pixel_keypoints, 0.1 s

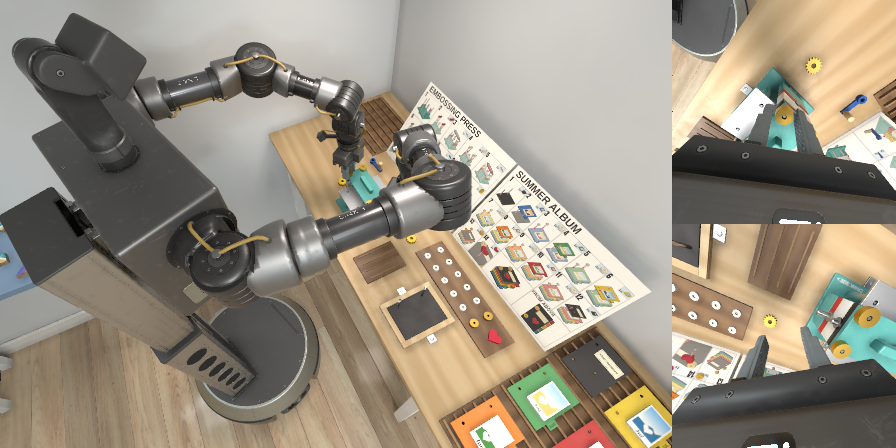R 199 -30 1056, 4 55 84, -88 -38 29, 46. L 42 -170 1153, 4 54 84, 53 -72 44, 31. Base. Camera 1027, -4 -54 -84

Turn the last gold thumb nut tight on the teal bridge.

R571444499576488499555476499 L511380499513411501512428497 B500500500
